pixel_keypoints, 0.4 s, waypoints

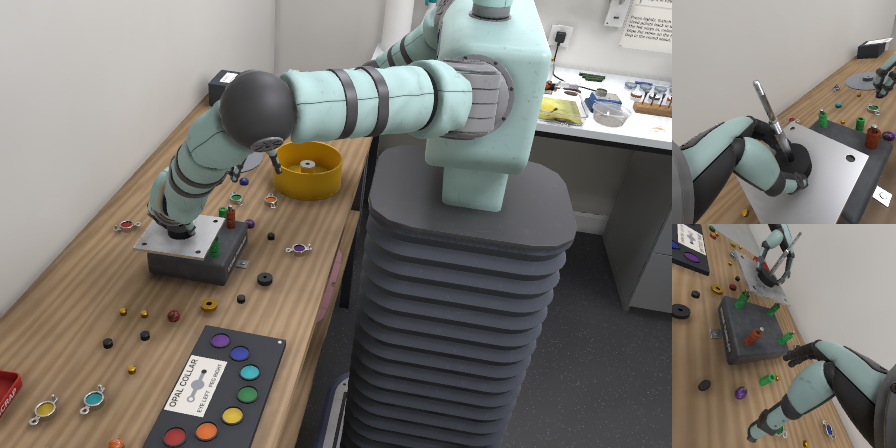R -171 -109 1353, -8 82 57, -91 17 -37, 81, tips 13 -11 103, 20 89 104, 5 89 105. L -288 4 1156, 17 52 84, 86 34 -38, 41, tips 14 -14 105, 20 -67 105, 5 -66 105. Base. Camera 822, 7 -82 -57

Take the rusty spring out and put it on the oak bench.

R410359479429432477392440483t499515501i500484502m500487500 L317445500353507502334494497t503467489i499518497m500517495 B500500500
